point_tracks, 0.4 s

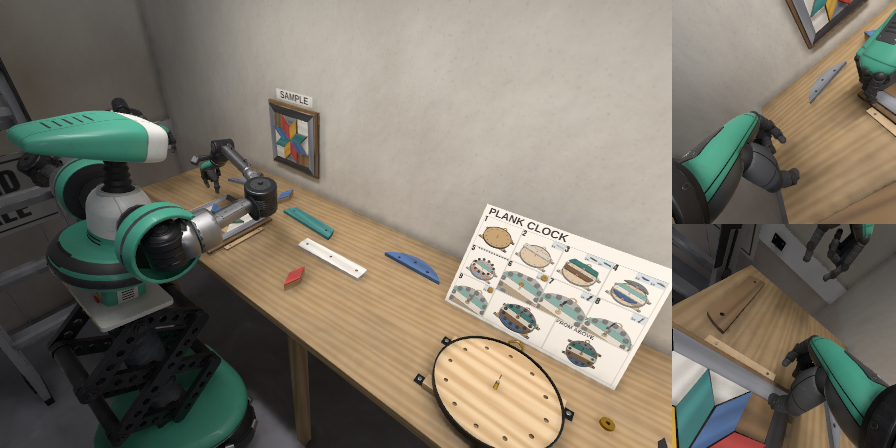R -488 -144 1385, -2 82 57, -75 -38 54, 31, tips 15 15 125, 15 79 125, 7 44 74, -10 40 66, -21 39 60. L -684 -289 1412, -1 82 57, -64 43 -63, 28, tips 15 -17 124, 15 -77 126, 6 -43 74, -10 -40 66, -22 -39 59. Base. Camera 764, 2 -82 -57
0: (205.4, 158.2, 1.317)
1: (214.9, 188.6, 1.371)
2: (207.7, 184.3, 1.399)
3: (0.015, 0.015, 0.125)
4: (0.015, 0.079, 0.125)
5: (0.007, 0.044, 0.074)
6: (-0.010, 0.040, 0.066)
7: (-0.021, 0.039, 0.060)
10: (156.5, 121.6, 1.344)
11: (158.9, 152.8, 1.397)
12: (170.4, 149.2, 1.428)
13: (0.015, -0.017, 0.124)
14: (0.015, -0.077, 0.126)
15: (0.006, -0.043, 0.074)
16: (-0.010, -0.040, 0.066)
17: (-0.022, -0.039, 0.059)
base: (0.000, 0.000, 0.000)

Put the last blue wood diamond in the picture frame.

0: (235.7, 157.7, 1.339)
1: (243.3, 188.0, 1.391)
2: (236.6, 183.2, 1.423)
10: (156.5, 121.5, 1.343)
11: (159.0, 152.8, 1.396)
12: (170.5, 149.2, 1.427)
16: (-0.010, -0.041, 0.066)
17: (-0.021, -0.039, 0.060)
